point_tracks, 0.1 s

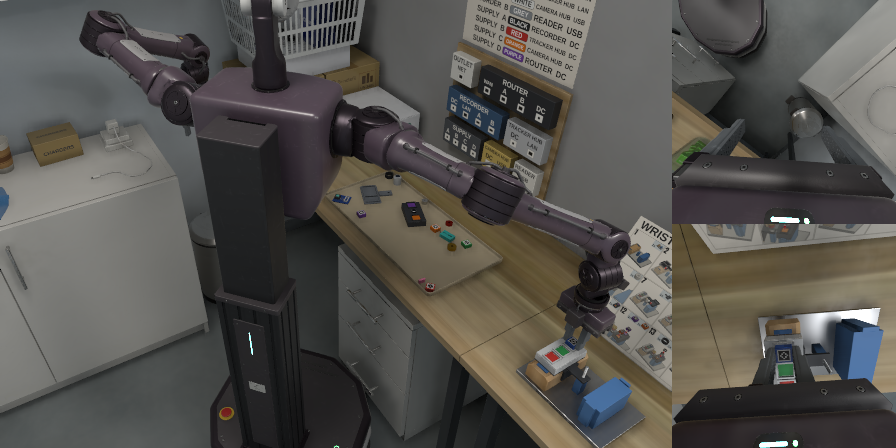R 545 265 1300, 1 78 62, 52 53 -67, 23. L -418 -285 1808, 0 79 62, -95 -20 26, 110. Base. Camera 1864, -1 -79 -62
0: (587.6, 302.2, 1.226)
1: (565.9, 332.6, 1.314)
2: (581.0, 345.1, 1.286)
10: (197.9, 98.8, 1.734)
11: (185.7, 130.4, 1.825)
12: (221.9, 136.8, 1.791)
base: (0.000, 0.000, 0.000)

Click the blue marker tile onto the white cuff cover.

0: (587.0, 301.8, 1.226)
1: (569.3, 335.5, 1.308)
2: (576.4, 341.4, 1.294)
10: (197.8, 98.8, 1.734)
11: (185.7, 130.5, 1.825)
12: (221.9, 136.8, 1.791)
